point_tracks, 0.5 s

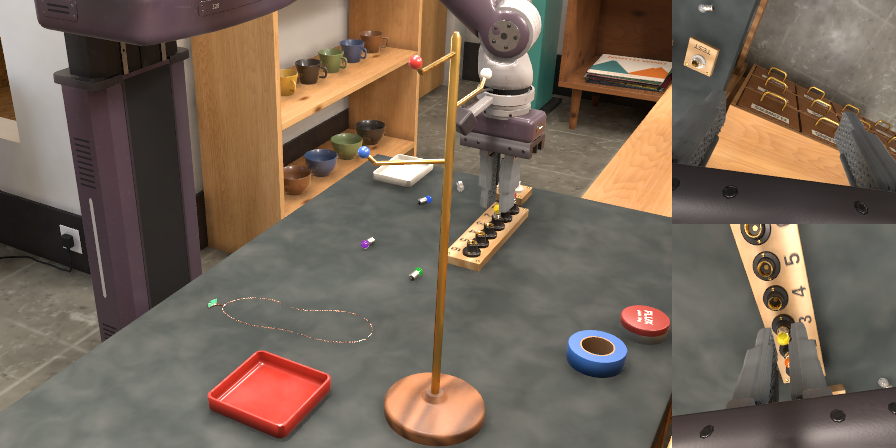R 213 -34 1106, 2 89 45, -82 -24 52, 15. L 274 -284 1272, 0 90 44, 26 -43 87, 94. Camera 526, -1 -89 -45
0: (503.2, 110.5, 1.052)
1: (509.0, 200.5, 1.097)
2: (484.6, 194.6, 1.115)
10: (523.6, -47.0, 1.219)
11: (518.4, 26.8, 1.322)
12: (513.1, 44.6, 1.223)

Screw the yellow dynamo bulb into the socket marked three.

0: (503.5, 112.9, 1.054)
1: (506.4, 196.4, 1.116)
2: (487.1, 203.0, 1.099)
10: (523.7, -46.9, 1.219)
11: (518.5, 26.8, 1.322)
12: (513.2, 44.7, 1.223)
